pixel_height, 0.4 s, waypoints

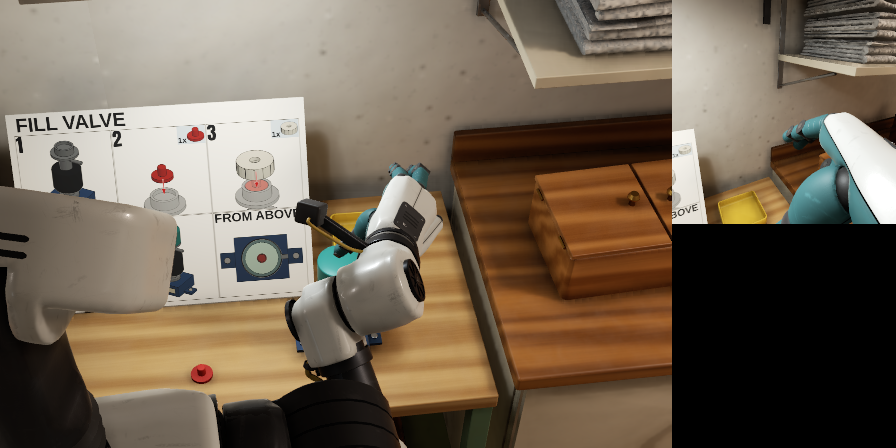R 44 852 867, -28 71 64, 60 -39 70, 96, tips 15 -12 123, 23 106 124, 6 106 125, -10 41 66, -22 39 60. Base. Camera 1187, 0 71 70, 100 0 0

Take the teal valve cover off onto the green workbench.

R371209335500500500500t500500500i499500500m499500500r500500500l500500500 B527455589
